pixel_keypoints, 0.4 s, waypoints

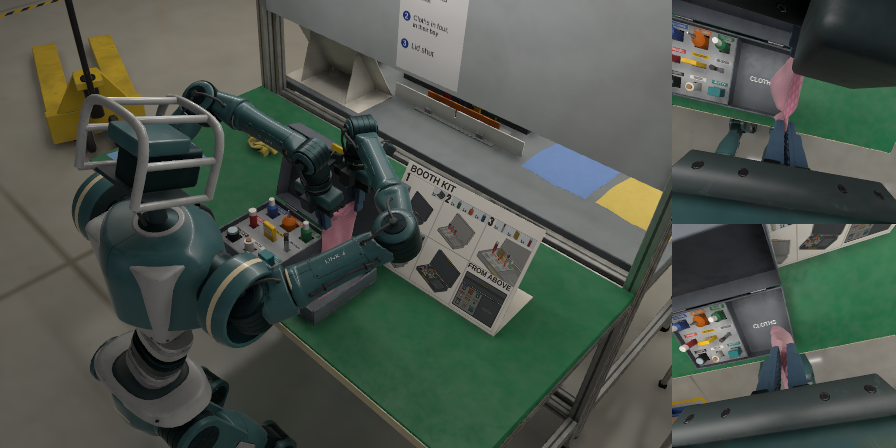R 46 -47 1569, -4 77 64, 70 48 -53, 10. L -25 -3 1516, 12 66 74, 71 47 -53, 3. Base. Camera 2094, 1 -76 -65

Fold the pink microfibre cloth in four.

R535418487527478485534484488 L495454486503512487498507485 B500500500
